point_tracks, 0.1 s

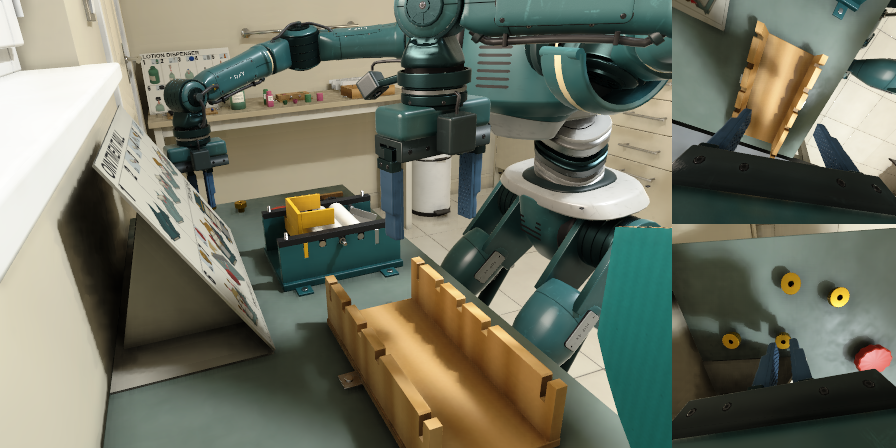R -263 -43 1001, 7 92 38, 88 -24 42, 17. L 103 -9 538, 6 92 38, 87 -23 43, 87. Base. Camera 384, -6 -92 -38
0: (193.1, 142.4, 0.956)
1: (194.4, 203.5, 0.994)
2: (212.5, 199.5, 1.009)
10: (432.6, 101.5, 0.493)
11: (469.2, 204.1, 0.561)
12: (389.9, 226.7, 0.515)
base: (0.000, 0.000, 0.000)

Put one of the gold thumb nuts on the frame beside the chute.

0: (193.3, 146.2, 0.957)
1: (188.7, 208.3, 0.990)
2: (218.1, 201.7, 1.016)
10: (432.6, 101.3, 0.493)
11: (469.2, 203.9, 0.561)
12: (389.9, 226.5, 0.516)
